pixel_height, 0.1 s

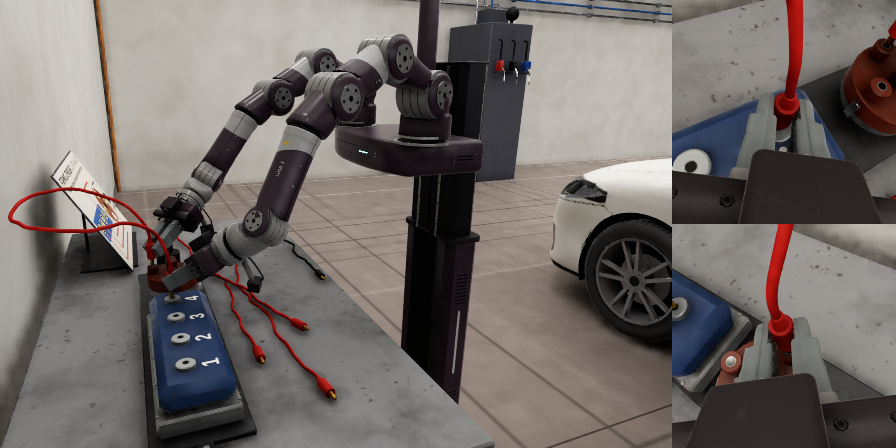R -391 366 1001, -36 55 -75, -90 0 44, 16. L -303 379 862, -82 55 17, 21 1 98, 17. Base. Camera 510, 0 29 96, 100 -2 0

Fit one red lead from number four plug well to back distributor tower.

R153249139500500500484 L175281126500500500483 B500500500
